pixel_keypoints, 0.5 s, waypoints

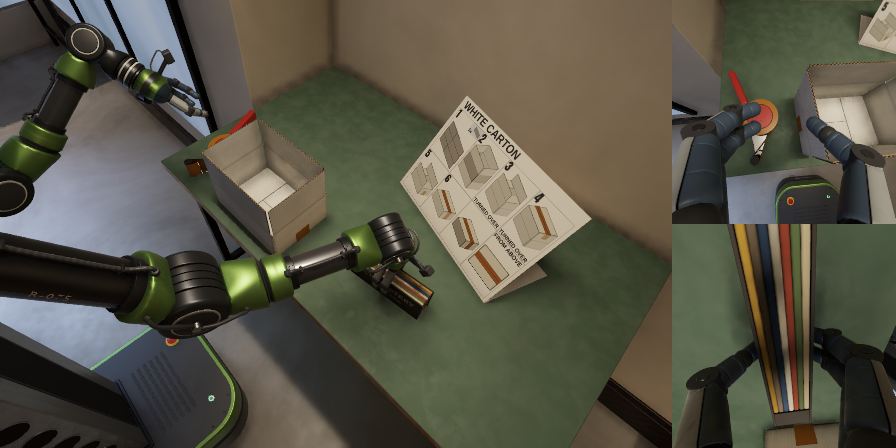R 129 125 896, -5 63 78, -65 57 -50, 43, tips 0 -30 145, 12 30 146, -12 30 146. L -344 -292 940, 55 13 83, 56 67 -48, 50, tips 0 34 145, 12 -33 146, -12 -33 147. Base. Camera 855, 0 -58 -81

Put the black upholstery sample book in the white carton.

R565521465561557465550577473t500523492i500480495m500481495 L315291500365333502355313498t500500500i500500500m500500500 B500500500
